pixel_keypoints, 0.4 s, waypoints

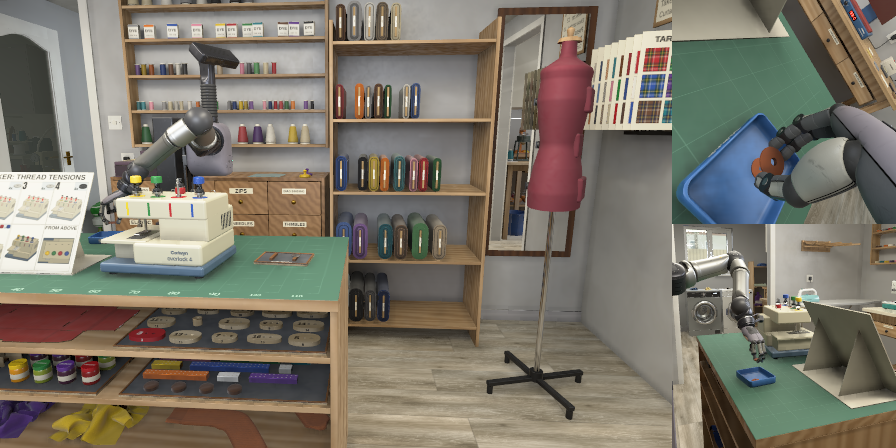R -781 -10 1551, 0 98 21, -99 3 -14, 22, tips 13 22 104, 20 57 105, 5 57 105, -8 34 51. Base. Camera 388, 0 -98 -21

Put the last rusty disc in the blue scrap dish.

R276466507284515506275516508t500504499i500498499m500499500r500500500 B500500500
